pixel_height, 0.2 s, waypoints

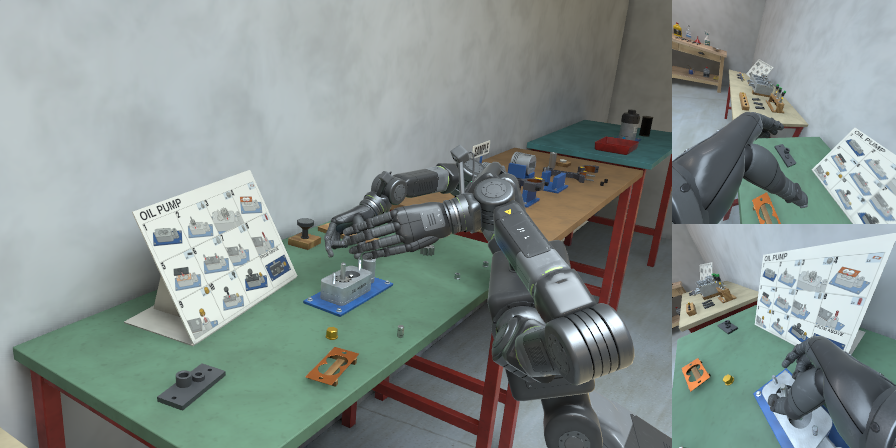R 48 595 1494, -3 69 -72, -100 -2 2, 30, tips 16 16 124, 15 78 125, 6 44 74, -10 40 66, -21 39 59. L 81 406 1128, -73 49 47, 61 16 77, 96, tips 15 12 123, 21 -106 124, 4 -106 125, -13 -107 122, -28 -104 102. Base. Camera 714, 2 33 94, 100 -5 0

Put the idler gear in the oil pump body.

R343252119500500500501t500500500i500500500m500500500r500500500l500500500 L369230309 B498505497
